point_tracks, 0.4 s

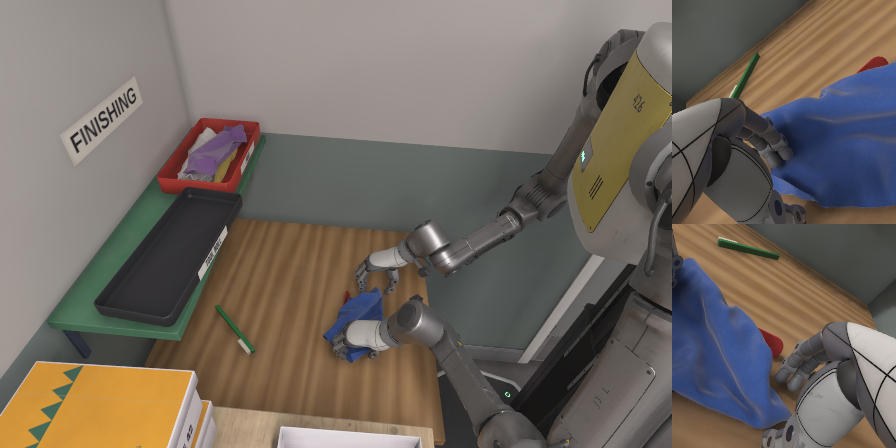R 113 185 1090, -8 79 61, -98 -18 10, 50, tips 13 18 134, 25 84 135, 7 84 135, -11 84 131. L 57 312 952, -5 71 70, 97 21 -15, 48, tips 13 -19 134, 25 -83 135, 7 -83 135, -11 -83 131. Base. Camera 885, 4 -75 -66
0: (381.3, 256.9, 1.017)
1: (387.0, 290.4, 1.087)
2: (362.7, 285.6, 1.094)
3: (0.013, 0.018, 0.134)
4: (0.025, 0.084, 0.135)
5: (0.007, 0.084, 0.135)
6: (-0.011, 0.084, 0.131)
10: (362.8, 323.3, 0.868)
11: (371.3, 352.3, 0.947)
12: (344.7, 345.2, 0.957)
13: (0.013, -0.019, 0.134)
14: (0.025, -0.083, 0.135)
15: (0.007, -0.083, 0.135)
16: (-0.011, -0.083, 0.131)
base: (0.000, 0.000, 0.000)

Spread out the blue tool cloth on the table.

0: (380.6, 260.1, 1.025)
1: (386.4, 293.1, 1.094)
2: (362.2, 288.4, 1.102)
3: (0.014, 0.018, 0.134)
6: (-0.011, 0.085, 0.131)
10: (362.4, 325.4, 0.874)
11: (370.9, 354.1, 0.953)
12: (344.4, 347.0, 0.963)
13: (0.013, -0.018, 0.134)
14: (0.025, -0.082, 0.135)
15: (0.007, -0.082, 0.135)
16: (-0.011, -0.084, 0.131)
